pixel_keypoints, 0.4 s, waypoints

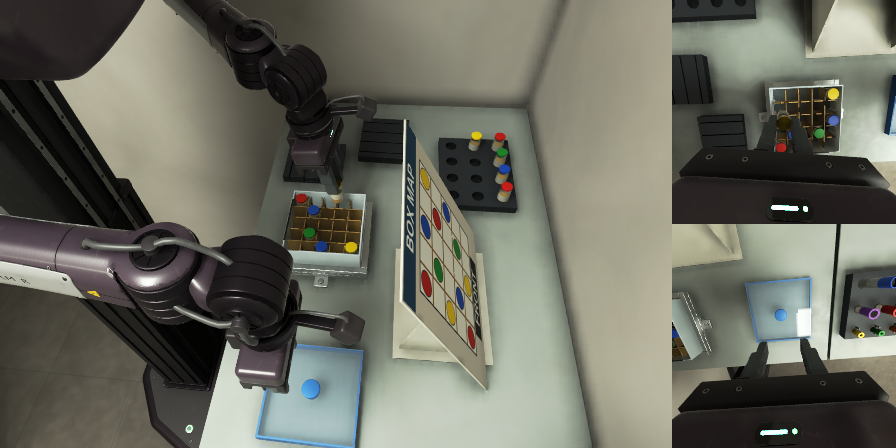R -65 174 579, 5 59 81, -11 81 -58, 46. L -3 -72 788, 25 61 75, -24 79 -56, 19. Base. Camera 708, -5 -59 -80

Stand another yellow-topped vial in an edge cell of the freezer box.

R431646500 L428381477453471482457447480 B500500500
